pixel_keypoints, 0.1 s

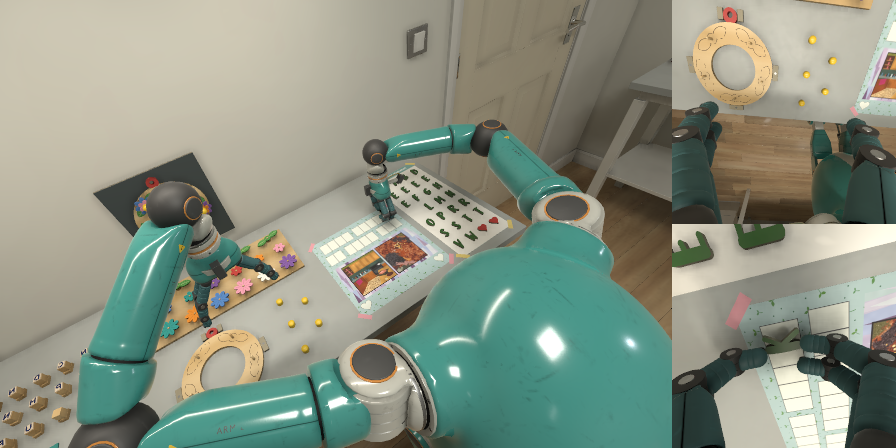R 151 -33 1014, 18 71 68, 36 59 -72, 28, tips 0 -24 129, 12 22 131, -12 19 130. L -189 139 602, 18 70 69, 82 -50 30, 126, tips 0 75 145, 12 -74 147, -12 -74 147. Base. Camera 717, -17 -70 -69

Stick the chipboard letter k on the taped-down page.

R541441501542480498547489505t500501499i500497499m500500500 L376547500 B500500500
